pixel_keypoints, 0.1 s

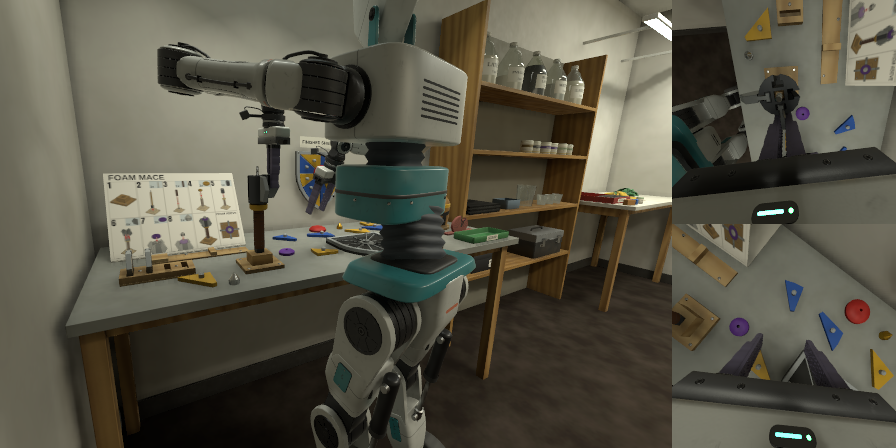R -75 -57 1167, -36 85 38, 50 -17 85, 78. L -193 -123 954, -5 98 21, -58 -19 79, 7. Base. Camera 1100, 3 -98 -21

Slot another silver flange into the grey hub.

L437382501436442497438442505 B500500500
